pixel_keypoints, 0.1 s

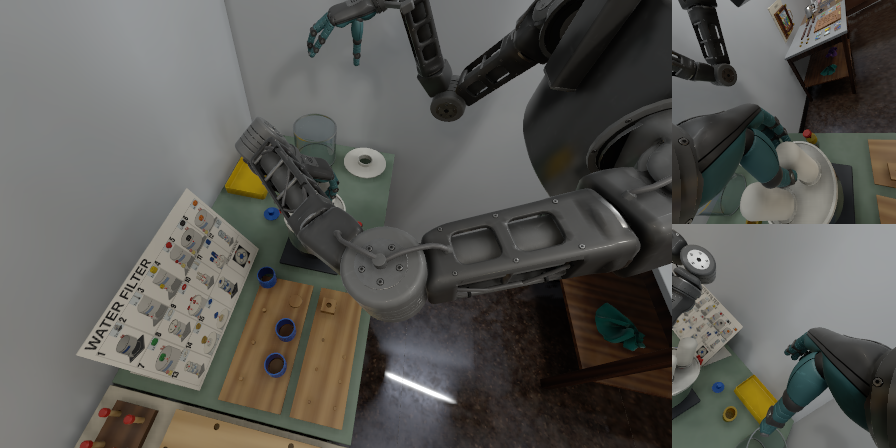R -3 -420 756, -28 58 76, -94 -3 -33, 96, tips 15 -12 123, 21 106 124, 4 106 125, -13 107 122. L -44 -63 746, -3 57 82, -91 32 -25, 39, tips 13 -19 124, 24 -73 125, 6 -72 126, -10 -43 56. Base. Camera 1638, 3 -57 -82

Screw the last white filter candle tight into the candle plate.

R513167500t500500500r500500500 L480408500472473490490449510t501503500i500496500m500496500r500501501 B500500500
